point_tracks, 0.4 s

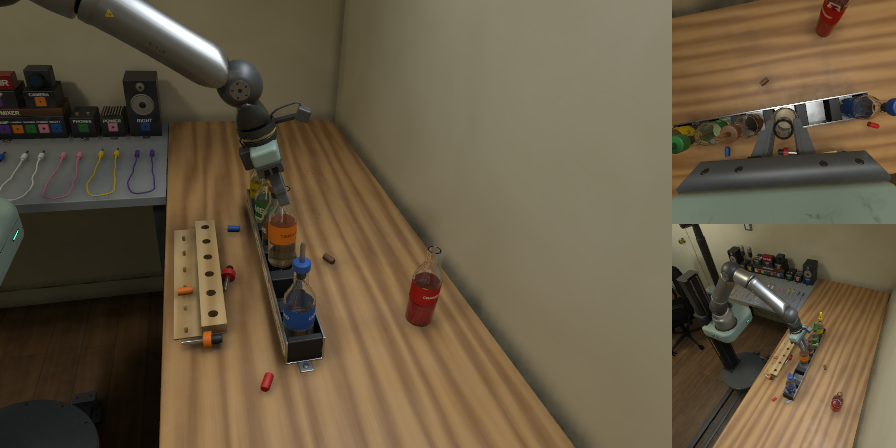R -103 -56 905, 25 78 57, 19 54 -82, 25. Base. Camera 655, 9 -84 -53
0: (260.1, 138.3, 0.837)
1: (280.3, 188.0, 0.924)
2: (282.5, 199.5, 0.886)
base: (0.000, 0.000, 0.000)

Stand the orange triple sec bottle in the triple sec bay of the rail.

0: (260.2, 158.2, 0.858)
1: (280.5, 208.0, 0.935)
2: (281.5, 213.6, 0.917)
